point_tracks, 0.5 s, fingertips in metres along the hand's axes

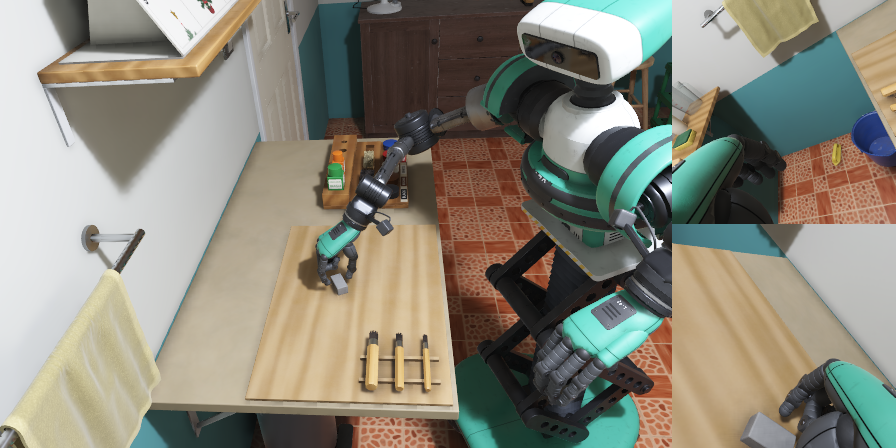R 4 122 1239, 8 81 57, -94 26 -23, 22, tips 15 21 124, 15 72 125, 6 44 74, -10 40 66, -22 39 59. L 318 194 712, 8 81 58, 97 -20 15, 85, tips 15 3 125, 21 -97 125, 4 -97 125, -12 -97 122, -28 -98 106. Base. Camera 857, -8 -81 -58
0: (332.5, 234.4, 1.170)
1: (345.4, 273.8, 1.243)
2: (328.2, 278.9, 1.234)
3 thumb: (0.015, 0.021, 0.124)
4 index: (0.015, 0.072, 0.125)
5 middle: (0.006, 0.044, 0.074)
6 ring: (-0.010, 0.040, 0.066)
7 little: (-0.022, 0.039, 0.059)
10: (595.0, 304.9, 0.642)
11: (612.0, 360.9, 0.720)
12: (539.9, 380.1, 0.704)
13 thumb: (0.015, 0.003, 0.125)
14 index: (0.021, -0.097, 0.125)
15 middle: (0.004, -0.097, 0.125)
16 ring: (-0.012, -0.097, 0.122)
17 little: (-0.028, -0.098, 0.106)
base: (0.000, 0.000, 0.000)

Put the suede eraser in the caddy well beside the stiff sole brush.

0: (333.4, 237.4, 1.175)
1: (345.9, 276.5, 1.249)
2: (328.7, 281.5, 1.239)
3 thumb: (0.015, 0.023, 0.125)
4 index: (0.015, 0.071, 0.126)
5 middle: (0.006, 0.044, 0.075)
7 little: (-0.021, 0.039, 0.059)
10: (595.0, 304.9, 0.642)
11: (611.9, 361.0, 0.720)
12: (539.9, 380.2, 0.704)
14 index: (0.021, -0.097, 0.126)
